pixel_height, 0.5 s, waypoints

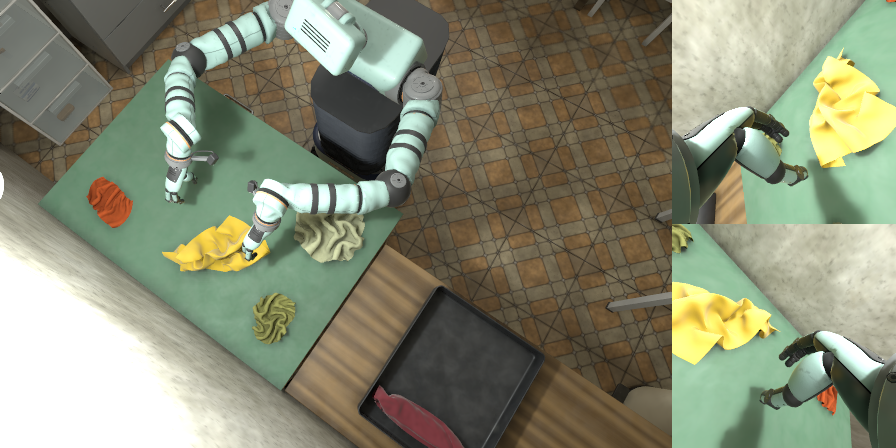R -411 1122 378, 4 100 4, -59 5 -81, 48, tips 13 9 105, 18 70 105, 3 70 105. L -211 1121 235, 3 100 4, 59 -5 81, 48, tips 13 -9 104, 18 -69 106, 4 -70 105. Base. Camera 1245, -1 97 25, 100 1 0

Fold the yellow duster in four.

R187189124500500500501t500500500i500501500m500500500 L259242125500500500500t500500500m500500500 B496458499
